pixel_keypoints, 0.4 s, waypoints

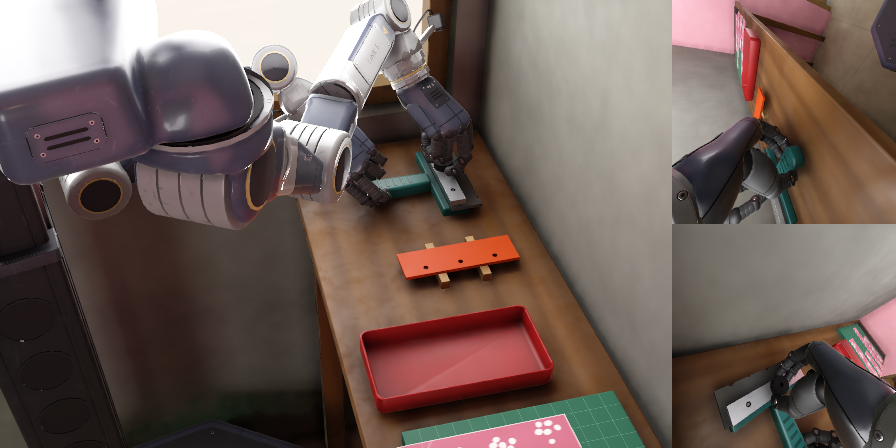R 164 -98 1303, 3 75 66, 75 42 -51, 24, tips 15 27 125, 24 66 126, 6 66 126, -10 40 66, -21 39 60. L 58 -58 1304, 61 38 70, -31 -70 64, 26, tips 15 -25 124, 24 -67 125, 5 -67 125, -10 -43 56, -22 -42 51. Base. Camera 1638, -3 -75 -66

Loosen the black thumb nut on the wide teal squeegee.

R610305500597401495614406506t504528489i498486495m500486494r500500497l500500497 L489392500533432496540453504t502467487i497519494m500517493r500501500l501501500 B500500500
